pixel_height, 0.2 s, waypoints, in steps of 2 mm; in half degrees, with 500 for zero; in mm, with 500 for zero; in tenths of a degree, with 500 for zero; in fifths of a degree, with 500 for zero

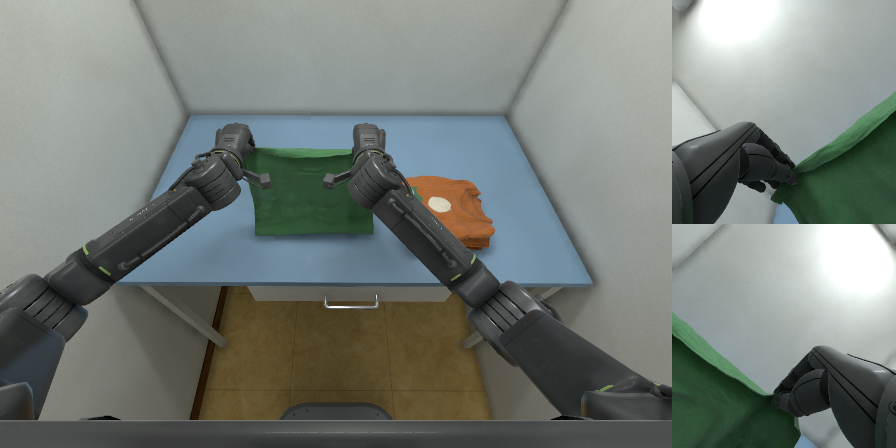R 52 442 524, 0 79 61, 1 -61 79, 0, tips 12 33 105, 14 43 105, 4 40 106, -10 38 102, -23 40 92. L -191 441 523, 0 79 62, 1 62 -79, 0, tips 12 -33 106, 17 -45 106, 4 -44 108, -10 -38 102, -24 -40 92. Base. Head 0 54. Camera 1499, 0 82 58, 100 0 0

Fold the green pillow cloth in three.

R358147524t502516494i502488495m500494497r500500500l500500500 L251147524500500500501t503477492i500514495m500510495r500500500l500500500 B500500500
